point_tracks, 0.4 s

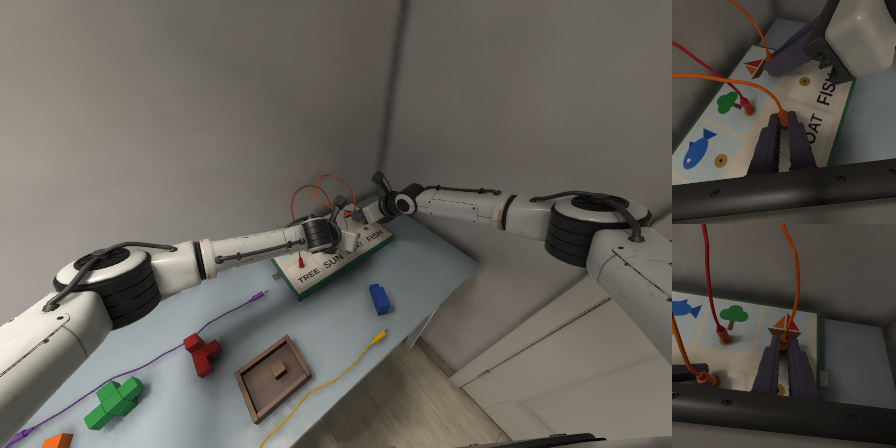R 72 -32 779, -43 11 89, 79 -42 44, 11. L 31 38 705, 28 6 96, 92 26 -29, 12. Base. Camera 570, 0 -73 -69
0: (376.4, 207.8, 0.672)
1: (352.3, 215.6, 0.772)
2: (359.1, 211.9, 0.786)
10: (333.9, 234.8, 0.590)
11: (349.7, 236.6, 0.700)
12: (340.2, 233.8, 0.710)
base: (0.000, 0.000, 0.000)

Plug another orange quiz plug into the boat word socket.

0: (375.6, 214.3, 0.687)
1: (354.1, 221.8, 0.791)
2: (358.4, 219.4, 0.800)
10: (333.9, 240.0, 0.604)
11: (346.8, 241.8, 0.716)
12: (341.0, 240.0, 0.722)
